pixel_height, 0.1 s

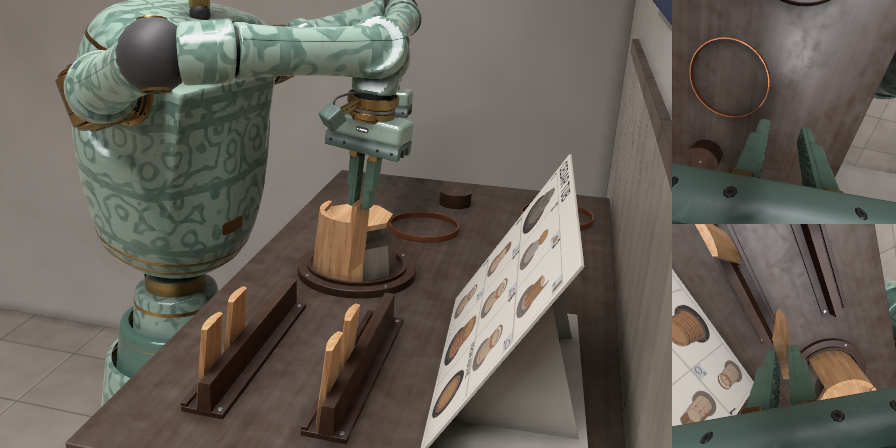R 42 370 1060, -8 100 4, -88 -9 46, 11. L 95 428 1523, -1 100 0, -96 -1 28, 30. Base. Camera 586, 1 36 93, 100 -2 0

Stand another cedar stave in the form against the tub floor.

R355167244501514500498 L379148157 B500500500
